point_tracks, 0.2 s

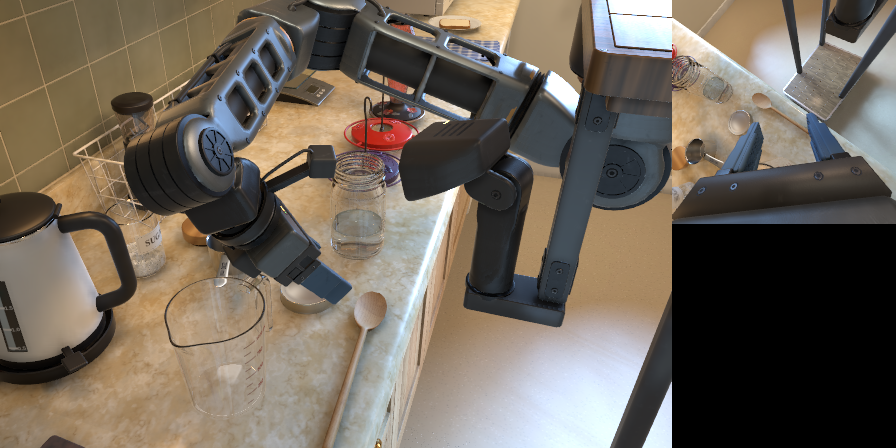R -17 50 655, 50 44 75, 49 58 -66, 62. Camera 621, -1 -83 -55
0: (254.8, 220.0, 0.565)
1: (303.0, 245.8, 0.682)
2: (337.5, 291.9, 0.628)

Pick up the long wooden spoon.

0: (254.5, 258.3, 0.557)
1: (302.8, 267.1, 0.676)
2: (344.0, 310.0, 0.628)
